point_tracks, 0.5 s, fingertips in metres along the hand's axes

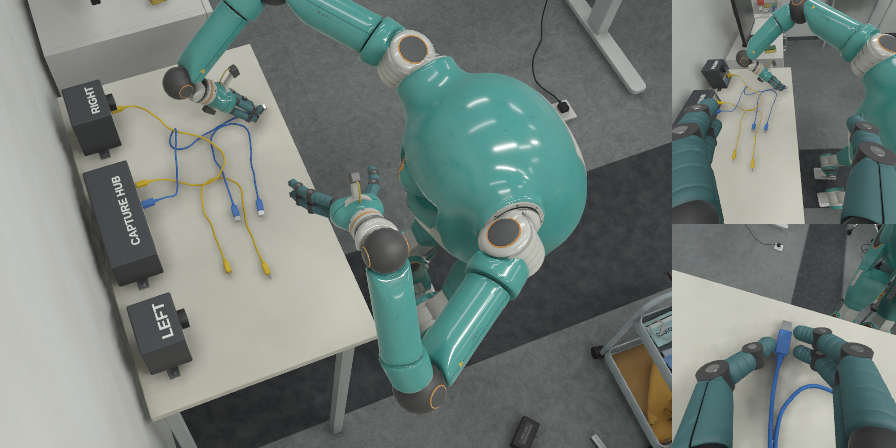R -203 -282 1967, 60 11 79, 59 60 -54, 17, tips 0 -17 146, 12 17 146, -12 17 147. L -3 -76 1452, -34 -50 79, 94 -24 25, 126, tips 0 75 145, 12 -74 147, -12 -74 147. Base. Camera 1621, 3 -48 -88
0: (215.6, 94.7, 1.872)
1: (247.1, 102.5, 1.977)
2: (255.4, 110.6, 1.957)
3 thumb: (0.000, -0.017, 0.146)
4 index: (0.012, 0.017, 0.146)
5 middle: (-0.012, 0.017, 0.147)
10: (357.9, 213.5, 1.357)
11: (371.4, 171.1, 1.470)
12: (294.6, 189.7, 1.434)
13 thumb: (0.000, 0.075, 0.145)
14 index: (0.012, -0.074, 0.147)
15 middle: (-0.012, -0.074, 0.147)
base: (0.000, 0.000, 0.000)

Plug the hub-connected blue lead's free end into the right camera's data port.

0: (215.6, 95.2, 1.875)
1: (248.4, 104.4, 1.977)
2: (253.9, 109.8, 1.963)
3 thumb: (0.000, -0.013, 0.145)
4 index: (0.012, 0.009, 0.146)
5 middle: (-0.012, 0.013, 0.146)
